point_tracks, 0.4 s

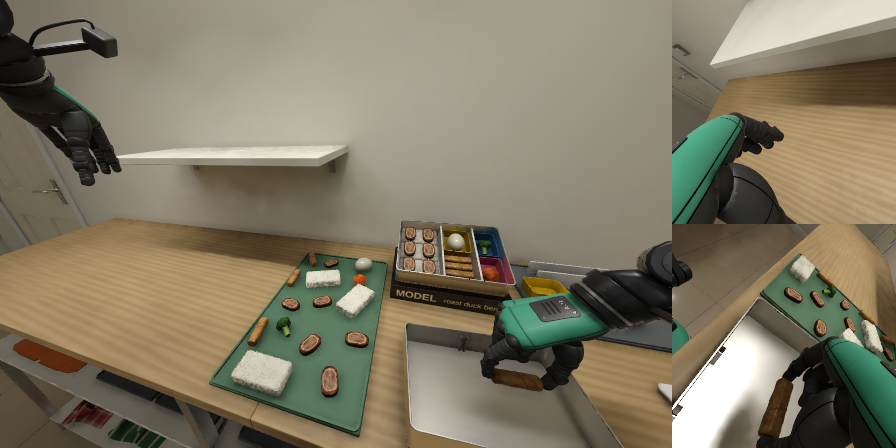R 264 221 329, 3 91 41, -97 -7 22, 39, tips 15 10 124, 15 84 125, 6 43 70, -10 40 63, -21 40 57. L -411 -91 395, 4 91 42, 47 36 -81, 96, tips 15 12 123, 21 -106 124, 4 -106 125, -13 -107 122, -28 -104 102. Base. Head 17 16. Camera 429, -4 -91 -41
0: (545.4, 312.9, 0.280)
1: (540.4, 379.3, 0.322)
2: (493.7, 370.6, 0.335)
3: (0.015, 0.010, 0.124)
4: (0.015, 0.084, 0.125)
5: (0.006, 0.043, 0.070)
6: (-0.010, 0.040, 0.063)
7: (-0.021, 0.040, 0.057)
10: (62.4, 91.5, 0.344)
11: (85.7, 177.1, 0.348)
12: (110.7, 165.6, 0.442)
13: (0.015, 0.012, 0.123)
14: (0.021, -0.106, 0.124)
15: (0.004, -0.106, 0.125)
16: (-0.013, -0.107, 0.122)
17: (-0.028, -0.104, 0.102)
base: (0.000, 0.000, 0.000)
head: (0.292, 0.280)

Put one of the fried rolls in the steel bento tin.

0: (544.2, 317.3, 0.281)
1: (538.0, 382.7, 0.324)
2: (494.1, 374.3, 0.336)
3: (0.015, 0.012, 0.124)
4: (0.015, 0.082, 0.125)
10: (62.4, 91.6, 0.345)
11: (85.7, 177.1, 0.348)
12: (110.7, 165.7, 0.442)
